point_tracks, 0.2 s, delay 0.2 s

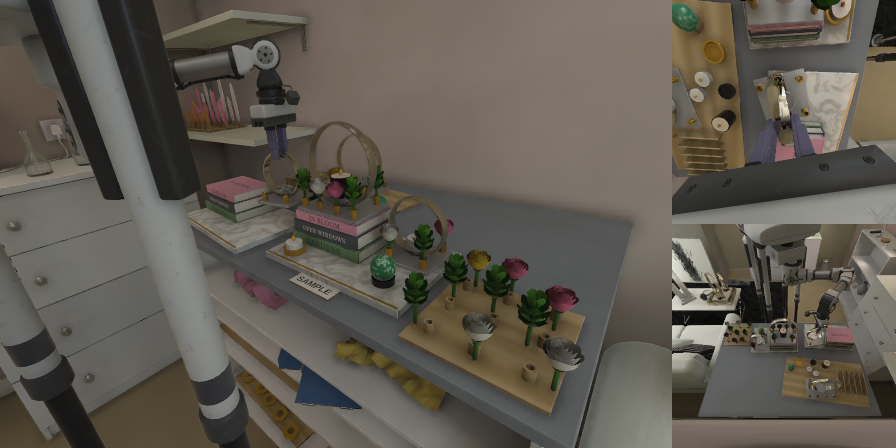R -144 -179 845, 7 92 39, -54 36 -76, 21. Base. Camera 351, -7 -92 -39
0: (271.5, 102.9, 0.798)
1: (283.6, 151.2, 0.861)
2: (272.9, 154.5, 0.829)
base: (0.000, 0.000, 0.000)

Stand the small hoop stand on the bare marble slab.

0: (263.4, 121.1, 0.807)
1: (275.3, 168.4, 0.862)
2: (265.7, 170.8, 0.844)
